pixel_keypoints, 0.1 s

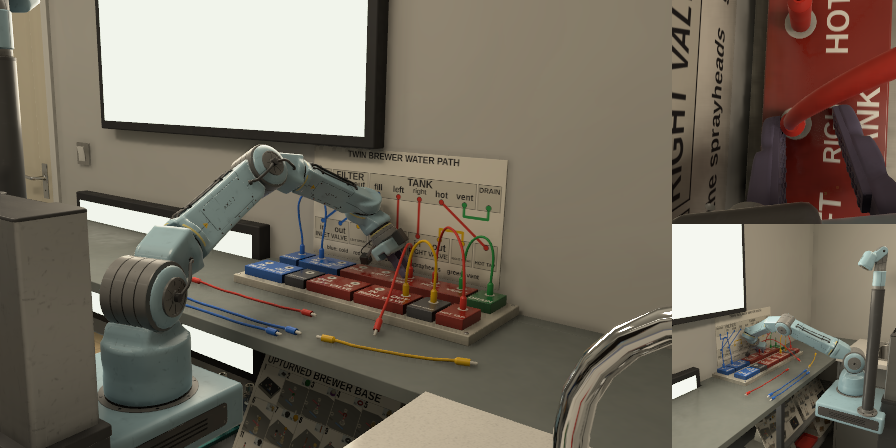R 178 111 1559, 57 81 -12, -43 17 -89, 30. Base. Camera 474, 2 -98 -19

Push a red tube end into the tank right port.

R539500500569557498563563502 B500500500
